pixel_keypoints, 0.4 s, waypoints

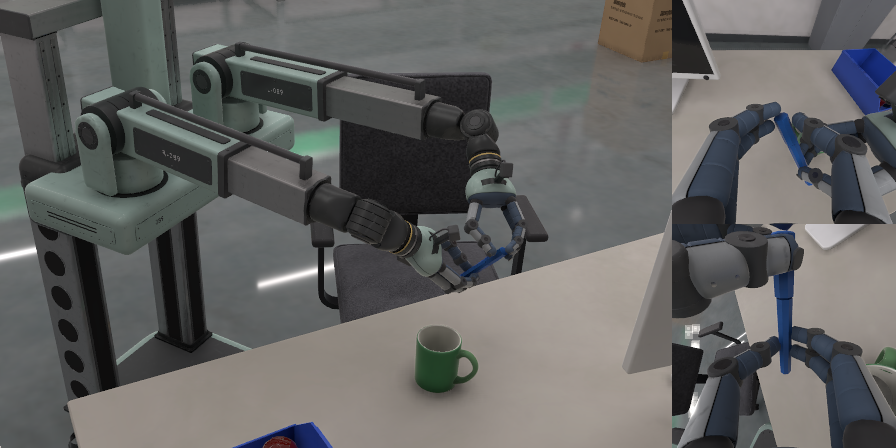R 234 86 1434, 74 37 56, 3 81 -58, 7, tips 0 -11 144, 12 13 146, -12 13 146. L 284 42 1379, 7 89 -45, -98 -2 -19, 15, tips 0 18 145, 12 -11 147, -12 -18 147. Camera 975, 1 -86 -50

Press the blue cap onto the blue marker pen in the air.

R581538498626564496628578499t500528482i500477488m500475488 L648446499648534496674536499t500506499i500489499m500496499
